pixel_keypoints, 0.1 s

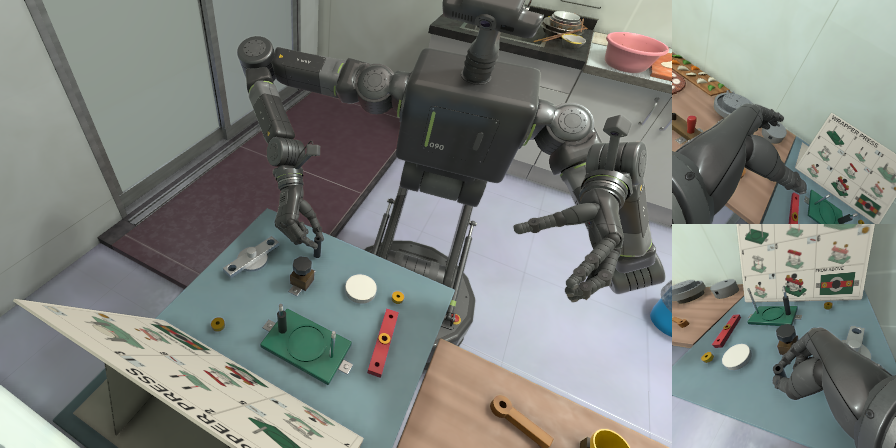R -48 40 922, 58 77 26, -50 60 -63, 4, tips 15 31 124, 16 57 125, 6 44 70, -10 40 62, -21 39 56. L 304 43 576, -90 44 6, -26 -63 73, 96, tips 15 12 123, 21 -106 124, 4 -106 125, -13 -107 122, -28 -104 102. Camera 1515, 6 -71 -71

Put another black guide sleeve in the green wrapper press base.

R448452476481512472477519476t501514496i502487495m500500497r500500497l500500499 L786489500684505500736588500
